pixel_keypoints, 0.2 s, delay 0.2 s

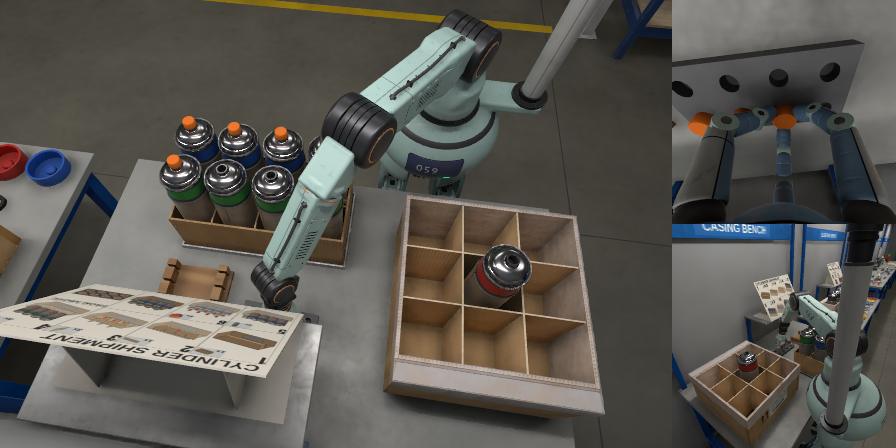R -132 274 1039, -3 62 78, 66 60 -45, 22, tips 0 -18 146, 17 10 147, -16 9 146. Base. Camera 1083, 0 -47 -88

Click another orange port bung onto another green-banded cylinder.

R440619462441648462448660468t500508496i490493495m509496496
